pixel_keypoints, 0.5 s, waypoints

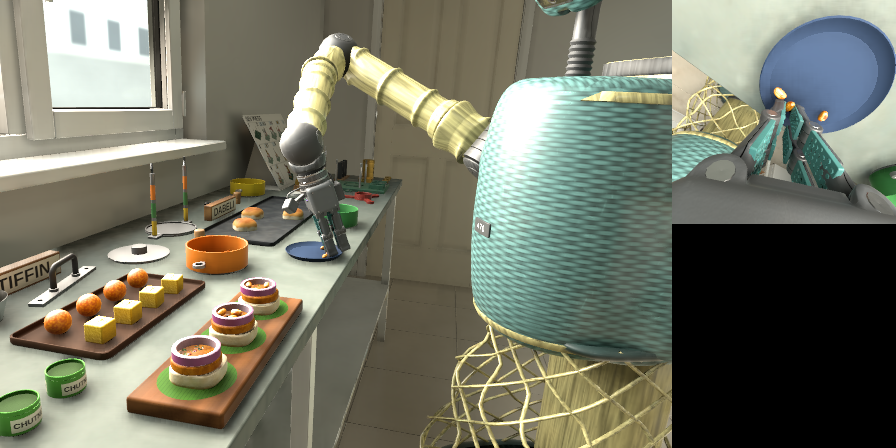R 0 44 1061, 30 89 34, -30 -26 92, 9. Camera 331, 5 -97 -24

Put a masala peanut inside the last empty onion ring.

R482442495501520498498515492
